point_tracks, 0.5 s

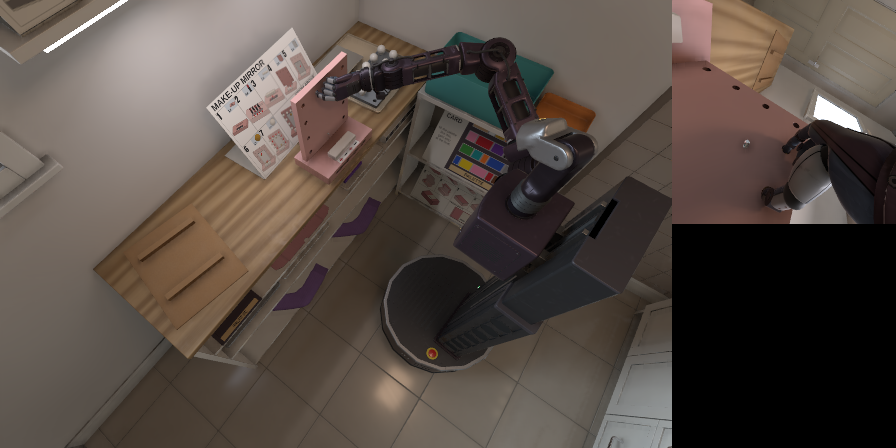R -34 -405 1010, -77 -41 49, -60 73 -32, 33, tips 12 9 104, 13 73 105, 5 37 61, -9 35 52, -19 34 47. Base. Camera 1817, -4 -43 -90
0: (356.1, 94.4, 0.952)
1: (328.9, 79.7, 1.019)
2: (317.9, 90.6, 1.002)
3: (0.012, 0.009, 0.104)
4: (0.013, 0.073, 0.105)
5: (0.005, 0.037, 0.061)
6: (-0.009, 0.035, 0.052)
7: (-0.019, 0.034, 0.047)
base: (0.000, 0.000, 0.000)

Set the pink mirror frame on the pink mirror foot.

0: (365.7, 98.7, 0.943)
1: (338.5, 82.7, 1.012)
2: (325.8, 95.6, 0.992)
3: (0.012, 0.001, 0.105)
4: (0.013, 0.075, 0.105)
5: (0.005, 0.036, 0.062)
6: (-0.009, 0.035, 0.055)
7: (-0.018, 0.033, 0.049)
